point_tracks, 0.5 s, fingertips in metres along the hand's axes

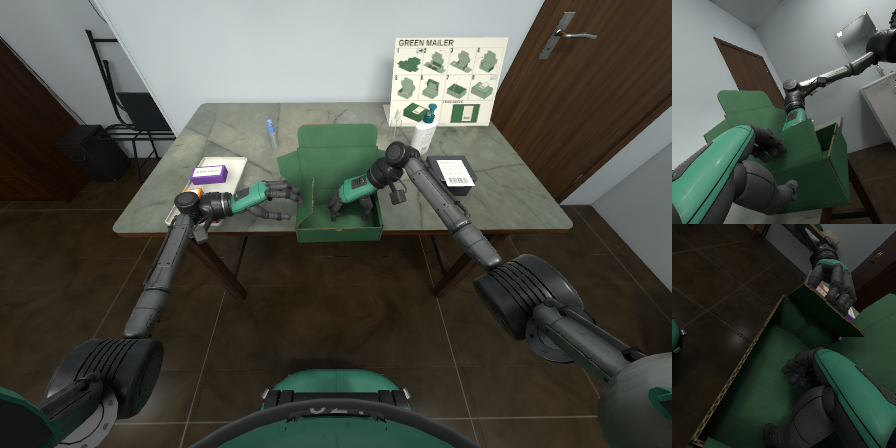R 42 -21 653, 0 61 79, -100 -2 2, 65, tips 15 11 124, 21 96 126, 4 85 124, -12 89 121, -27 92 108. L -122 -32 599, 74 34 59, -62 69 38, 43, tips 16 -33 124, 20 -90 125, 4 -91 125, -12 -91 122, -21 -38 54. Base. Head 0 45. Camera 1282, 0 -61 -79
0: (352.4, 184.3, 0.558)
1: (365.0, 216.0, 0.652)
2: (335.0, 215.5, 0.654)
3 thumb: (0.015, 0.011, 0.124)
4 index: (0.021, 0.096, 0.126)
5 middle: (0.004, 0.085, 0.124)
6 ring: (-0.012, 0.089, 0.121)
7 little: (-0.027, 0.092, 0.108)
10: (243.1, 191.4, 0.529)
11: (281.5, 219.0, 0.611)
12: (294.6, 202.0, 0.587)
13 thumb: (0.016, -0.033, 0.124)
14 index: (0.020, -0.090, 0.125)
15 middle: (0.004, -0.091, 0.125)
16 ring: (-0.012, -0.091, 0.122)
17 little: (-0.021, -0.038, 0.054)
base: (0.000, 0.000, 0.000)
head: (0.000, 0.786)

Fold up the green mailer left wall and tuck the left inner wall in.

0: (353.1, 187.4, 0.566)
1: (366.7, 218.6, 0.659)
2: (334.8, 218.1, 0.661)
3 thumb: (0.015, 0.006, 0.124)
5 middle: (0.004, 0.088, 0.126)
6 ring: (-0.012, 0.090, 0.121)
10: (262.6, 190.6, 0.517)
11: (288.6, 219.5, 0.617)
12: (306.9, 207.5, 0.597)
14 index: (0.022, -0.091, 0.126)
15 middle: (0.004, -0.092, 0.126)
base: (0.000, 0.000, -0.001)
